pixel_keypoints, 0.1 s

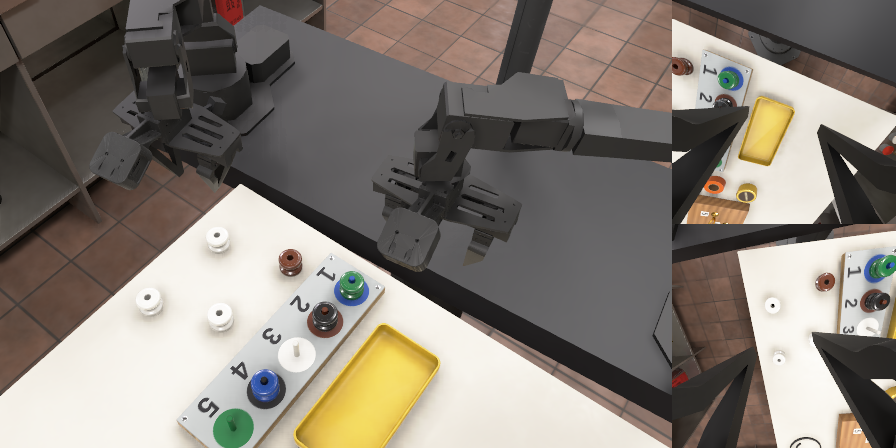R -177 -58 762, 1 58 81, 88 38 -28, 54. L 117 27 697, 5 62 79, 86 37 -34, 66. Camera 768, 0 -61 -80

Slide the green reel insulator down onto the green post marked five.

R359337514352433505403456509 L643449476664574481592533478
